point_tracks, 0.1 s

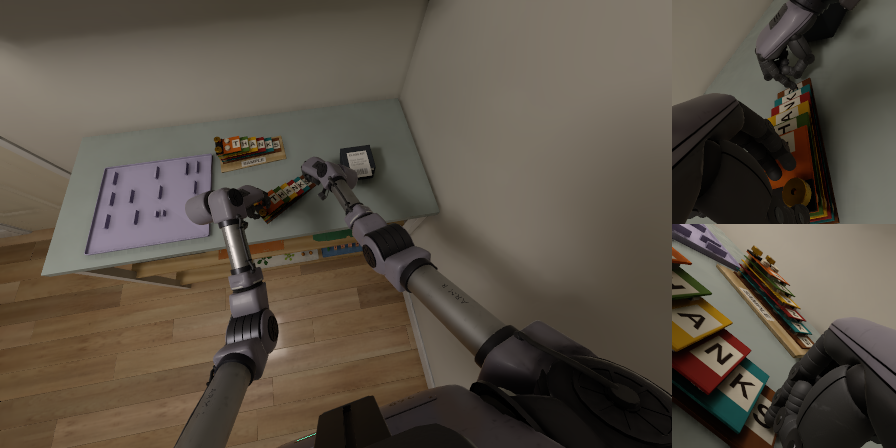R -113 -184 896, -27 13 95, -72 -68 -11, 0, tips 21 44 80, 20 38 120, 5 43 75, -11 40 66, -27 37 60. L -255 -47 767, 1 36 93, -48 82 -32, 31, tips 15 -24 124, 22 -69 125, 5 -70 125, -11 -40 66, -27 -38 59. Base. Head -17 69. Camera 784, 0 -36 -93
0: (312.0, 165.8, 0.782)
1: (308.5, 178.8, 0.897)
2: (304.9, 175.2, 0.895)
3: (0.021, 0.044, 0.080)
4: (0.020, 0.038, 0.120)
5: (0.005, 0.043, 0.075)
6: (-0.011, 0.040, 0.066)
7: (-0.027, 0.037, 0.060)
10: (247.6, 192.1, 0.655)
11: (256.2, 215.3, 0.759)
12: (264.9, 203.5, 0.775)
13: (0.015, -0.024, 0.124)
14: (0.022, -0.069, 0.125)
15: (0.005, -0.070, 0.125)
16: (-0.011, -0.040, 0.066)
17: (-0.027, -0.038, 0.059)
base: (0.000, 0.000, 0.000)
head: (-0.299, 1.201)

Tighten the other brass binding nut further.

0: (312.3, 167.6, 0.786)
1: (308.9, 180.3, 0.902)
2: (305.3, 176.8, 0.900)
3: (0.021, 0.044, 0.081)
4: (0.021, 0.047, 0.124)
5: (0.005, 0.044, 0.075)
7: (-0.027, 0.037, 0.059)
10: (248.9, 193.4, 0.663)
11: (257.5, 216.5, 0.766)
12: (264.9, 204.3, 0.783)
13: (0.016, -0.023, 0.124)
14: (0.023, -0.069, 0.125)
16: (-0.011, -0.040, 0.065)
17: (-0.027, -0.038, 0.060)
head: (-0.296, 1.201)
